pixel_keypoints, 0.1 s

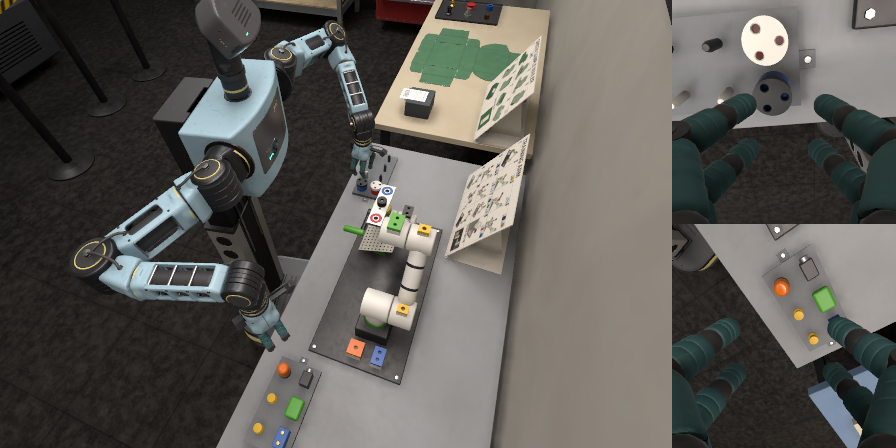R -154 240 860, 6 60 80, 61 61 -50, 58, tips 18 -37 131, 19 37 131, -19 37 131, -19 -37 131. L 102 -207 1429, 6 60 80, -45 73 -51, 38, tips 19 27 130, 19 -26 130, -19 -27 130, -19 26 130. Base. Camera 1896, -6 -60 -80

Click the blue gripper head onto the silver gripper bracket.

R420622500422636502442677498t500499500i500500500m500501500r500499500 L525383517522428513528409518t500502501i500497501m500497501r500503501
